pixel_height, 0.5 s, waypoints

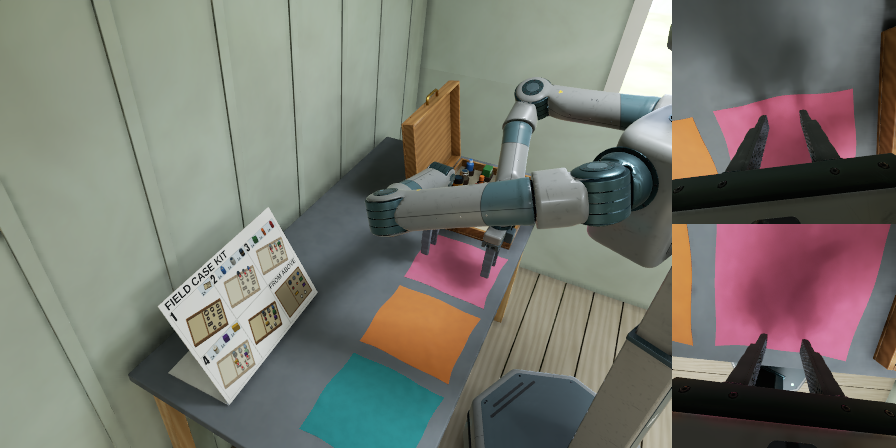R 460 997 1093, 0 100 0, 54 0 84, 52. L 297 999 1198, 0 100 0, 54 0 84, 49. Base. Camera 1045, 0 61 80, 100 0 0

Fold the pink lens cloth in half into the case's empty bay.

R485275013500500500500 L427253013501499500500 B500500500
